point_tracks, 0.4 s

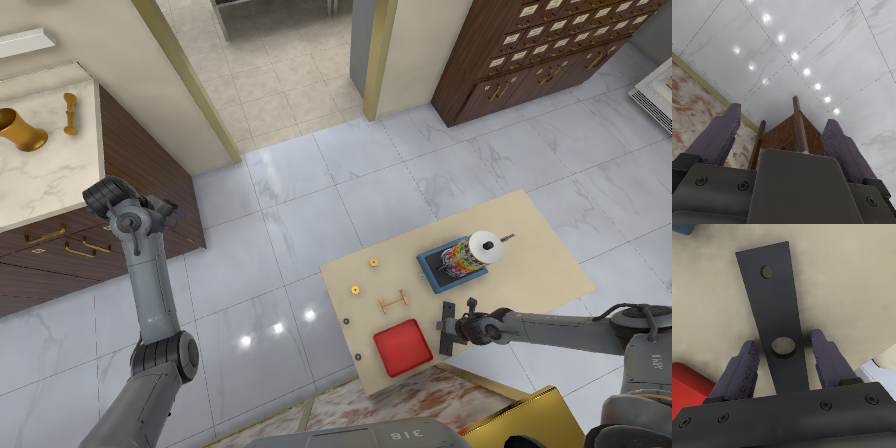R 409 379 923, 0 37 93, 97 21 -8, 60. L -465 19 723, 0 36 93, 49 -81 32, 94. Base. Camera 1013, 0 -36 -93
0: (463.3, 327.9, 0.812)
1: (436.7, 324.6, 0.927)
2: (458.9, 330.1, 0.920)
10: (141.2, 212.6, 0.611)
11: (184.8, 213.6, 0.741)
12: (156.9, 246.5, 0.705)
base: (0.000, 0.000, 0.000)

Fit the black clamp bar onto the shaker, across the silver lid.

0: (463.0, 327.9, 0.813)
1: (441.2, 325.8, 0.927)
2: (453.9, 328.9, 0.923)
